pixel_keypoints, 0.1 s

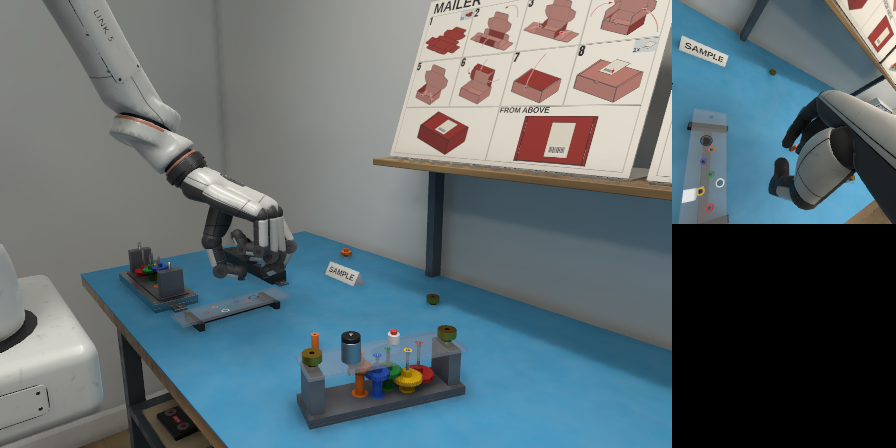R -134 92 794, 8 99 13, 99 -9 7, 8, tips 24 46 155, 25 88 157, 9 61 105, -14 57 94, -30 56 85. Base. Camera 361, -1 -97 -23

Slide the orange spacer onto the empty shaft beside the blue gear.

R434490467434604463448602461t499500499i500499500m500501500r500500500l500500500 B500500500
